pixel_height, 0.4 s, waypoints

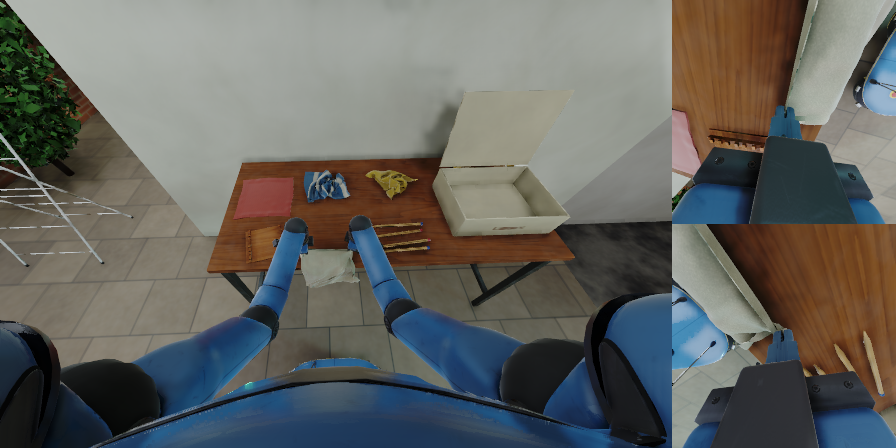R 81 829 494, -1 98 21, 30 -20 93, 2. L -135 830 486, 0 98 21, 5 21 -98, 2. Base. Camera 874, 0 80 60, 100 0 0

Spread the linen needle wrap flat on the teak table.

R354246043500500500498 L303248043500500500499 B531500500
